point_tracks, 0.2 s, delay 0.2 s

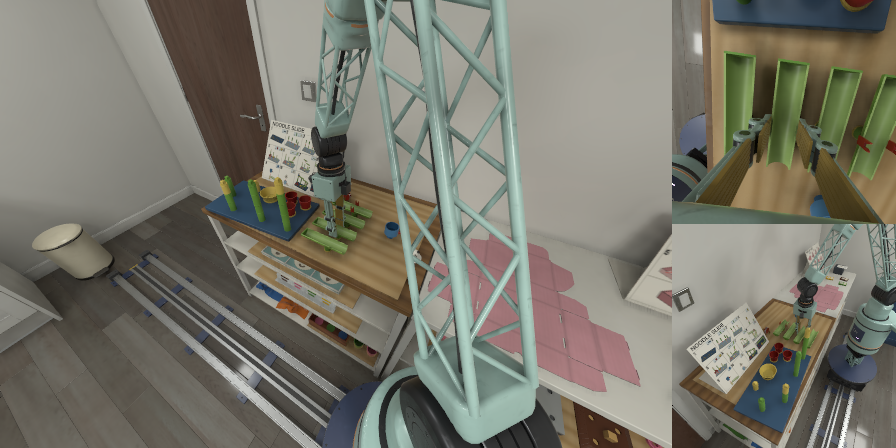R 2 12 872, 7 76 64, 51 -58 64, 42. Base. Head -20 43. Camera 666, 0 -73 -68
0: (333.2, 200.5, 0.795)
1: (331.3, 230.8, 0.852)
2: (339.4, 221.4, 0.892)
base: (0.000, 0.000, 0.000)
head: (-0.348, 0.752)

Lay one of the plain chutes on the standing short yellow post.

0: (335.9, 198.9, 0.781)
1: (332.1, 228.4, 0.845)
2: (339.6, 219.6, 0.881)
